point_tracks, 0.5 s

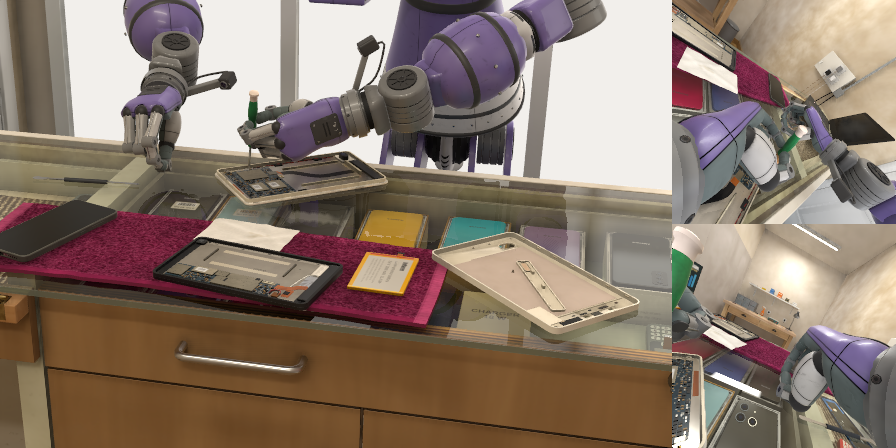R -236 -66 1436, 2 98 -20, -20 -19 -96, 0, tips 17 40 106, 19 53 108, 7 44 71, -10 41 63. L -122 -137 1493, -82 -6 57, 51 -52 68, 2, tips 18 -34 106, 19 -57 108, 6 -45 65, -10 -43 57. Camera 538, 2 -92 -39
0: (157.4, 86.5, 1.461)
1: (159.2, 174.8, 1.446)
2: (153.8, 171.2, 1.427)
3: (0.017, 0.040, 0.106)
4: (0.019, 0.053, 0.108)
5: (0.007, 0.044, 0.071)
6: (-0.010, 0.041, 0.063)
10: (317.1, 123.9, 1.425)
11: (250.8, 120.0, 1.501)
12: (241.8, 127.4, 1.486)
13: (0.018, -0.034, 0.106)
14: (0.019, -0.057, 0.108)
15: (0.006, -0.045, 0.065)
16: (-0.010, -0.043, 0.057)

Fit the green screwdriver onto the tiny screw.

3: (0.017, 0.042, 0.106)
4: (0.019, 0.051, 0.107)
10: (317.0, 125.4, 1.422)
11: (250.2, 121.7, 1.497)
12: (241.9, 128.5, 1.483)
13: (0.018, -0.036, 0.105)
14: (0.019, -0.053, 0.106)
